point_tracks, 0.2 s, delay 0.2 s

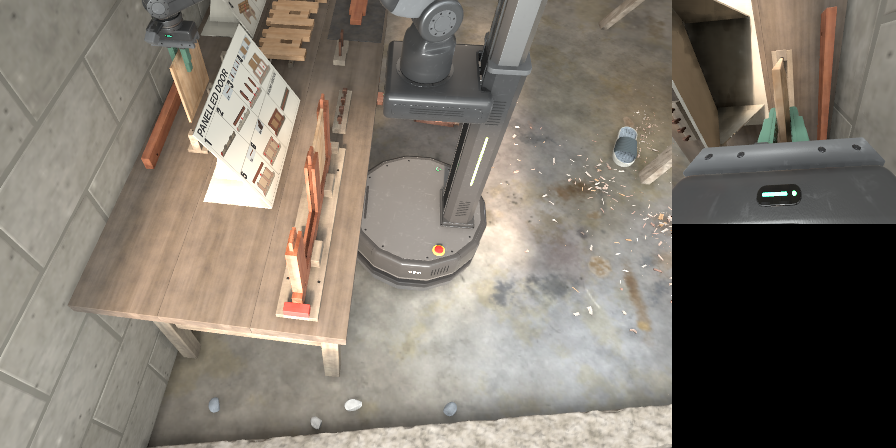R -397 -413 1268, 2 55 83, -99 -10 9, 16. Base. Camera 1849, -2 -55 -83
0: (169.1, 23.8, 1.168)
1: (189.7, 65.3, 1.267)
2: (176.4, 64.3, 1.270)
base: (0.000, 0.000, 0.000)

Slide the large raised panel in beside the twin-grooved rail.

0: (164.5, 18.9, 1.099)
1: (182.3, 62.9, 1.199)
2: (174.4, 62.2, 1.200)
